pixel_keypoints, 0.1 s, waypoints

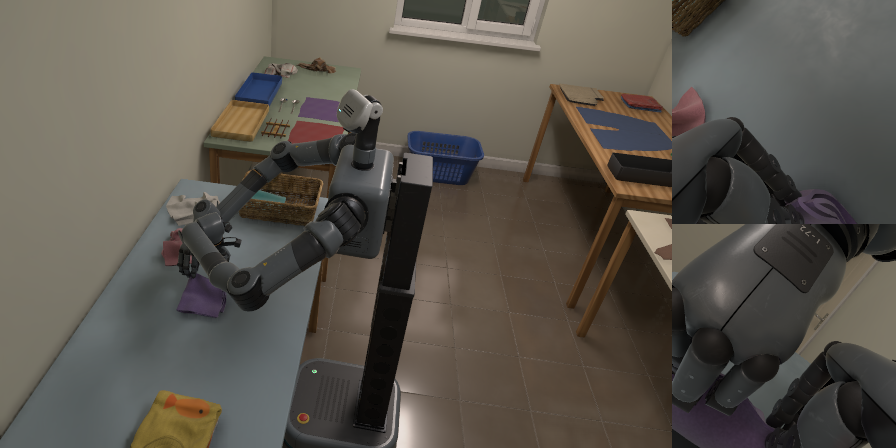R -478 164 1815, -15 98 16, -15 14 -98, 0, tips 17 33 123, 24 49 124, 6 49 125, -13 47 121. L -386 181 1807, -14 98 16, -7 16 -99, 3, tips 16 -31 125, 24 -49 125, 6 -52 125, -13 -48 121. Base. Camera 2098, 9 -82 -57

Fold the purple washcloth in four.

R368521536362572522359572522t504529488i499482492m500490495r500501500 L393528536386579525387580520t505465485i498518491m500510496r500500500 B500500501
